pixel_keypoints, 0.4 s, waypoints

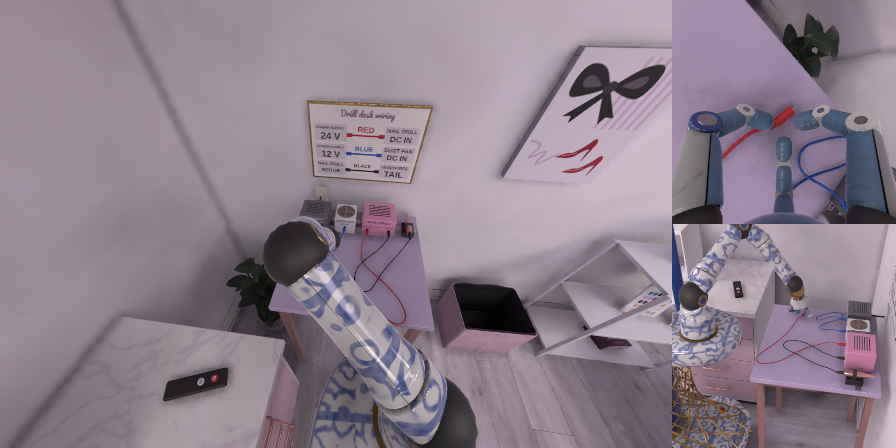R -137 161 847, -45 46 77, -4 -87 50, 26, tips 0 -21 133, 18 10 133, -18 10 133. Base. Head 4 46. Camera 743, 0 -70 -72

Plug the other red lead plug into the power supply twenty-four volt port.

R474546508462569510462557504t500501499i497498498m502499498 B500500500
